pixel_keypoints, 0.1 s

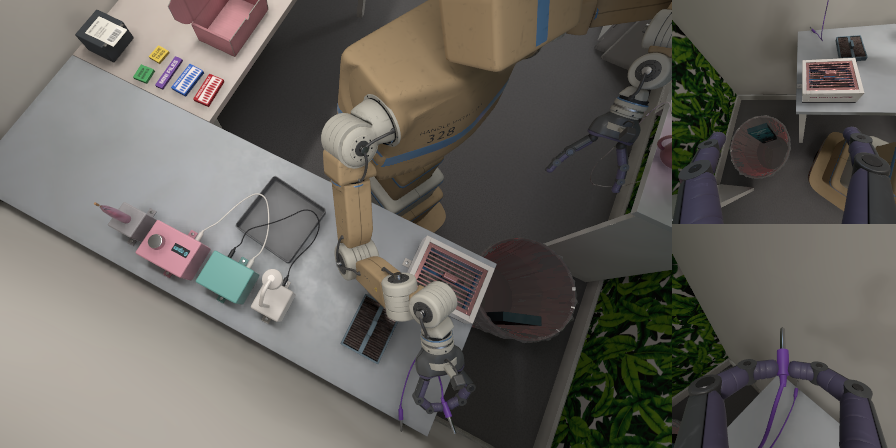R 217 369 718, 17 95 26, -98 20 -8, 7, tips 0 -13 130, 0 11 130. L 579 -110 845, -21 82 54, -93 -34 16, 126, tips 0 75 146, 0 -74 147. Base. Camera 1087, 2 -26 -97

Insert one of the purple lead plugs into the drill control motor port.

R611695440624781429613784430t500513491i500483490 L777355500 B500500500
